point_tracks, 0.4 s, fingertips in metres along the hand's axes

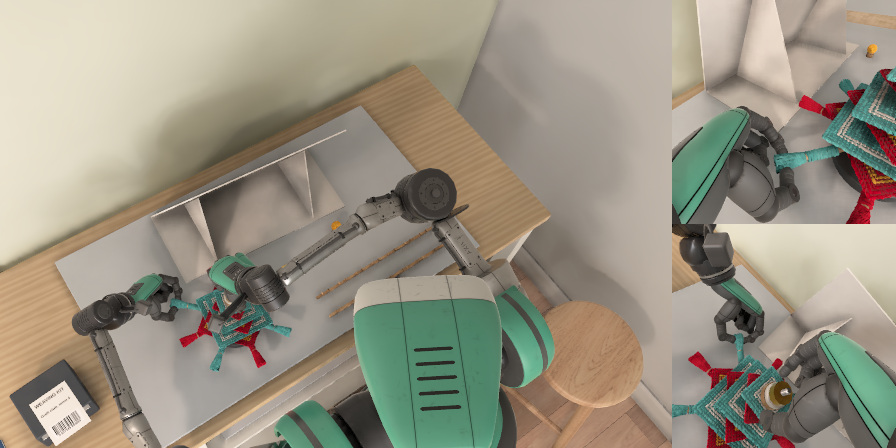R -214 140 1363, -8 47 88, -70 -66 29, 30, tips 18 12 124, 15 71 126, 6 44 74, -10 40 66, -21 39 59. L -342 175 1491, 50 46 73, -9 87 -49, 5, tips 17 -31 107, 19 -57 110, 6 -45 63, -10 -43 55, -22 -42 51. Base. Camera 2261, 8 -47 -88
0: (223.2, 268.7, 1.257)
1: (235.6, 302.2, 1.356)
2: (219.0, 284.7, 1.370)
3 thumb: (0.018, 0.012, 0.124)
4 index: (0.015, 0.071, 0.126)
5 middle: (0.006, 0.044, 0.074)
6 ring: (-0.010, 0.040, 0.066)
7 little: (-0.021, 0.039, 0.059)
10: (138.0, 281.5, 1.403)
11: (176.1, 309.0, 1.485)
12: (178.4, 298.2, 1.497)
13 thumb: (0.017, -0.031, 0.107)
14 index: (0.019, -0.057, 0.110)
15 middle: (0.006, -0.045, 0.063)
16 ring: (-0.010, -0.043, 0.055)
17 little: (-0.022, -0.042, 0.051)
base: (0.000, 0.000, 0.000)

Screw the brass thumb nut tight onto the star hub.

0: (223.1, 267.8, 1.260)
1: (237.5, 291.5, 1.369)
2: (217.3, 293.2, 1.364)
3 thumb: (0.015, 0.023, 0.124)
10: (138.1, 281.0, 1.403)
11: (176.4, 307.5, 1.487)
12: (178.2, 298.9, 1.496)
13 thumb: (0.017, -0.037, 0.102)
14 index: (0.021, -0.041, 0.100)
16 ring: (-0.010, -0.044, 0.055)
17 little: (-0.021, -0.041, 0.051)
